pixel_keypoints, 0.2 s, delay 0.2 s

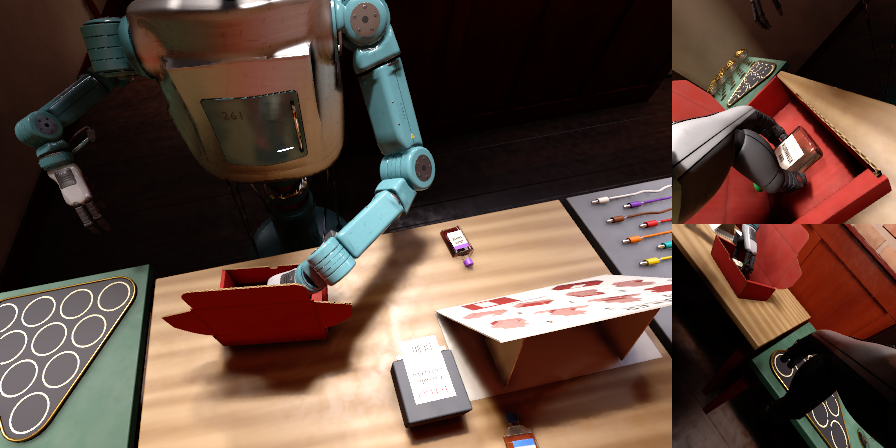R -575 -22 884, 9 62 78, 44 68 -58, 70, tips 15 4 124, 21 89 126, 4 89 125. L -103 173 824, 5 57 82, 100 -7 -2, 50, tips 16 -13 124, 21 -78 125, 4 -78 125. Base. Camera 808, -6 -57 -82

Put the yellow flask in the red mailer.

R235434500266467502268506498t500501500i500500499m500500500 L447582522468614519445616519t501478496i499514498m500509498 B500500500
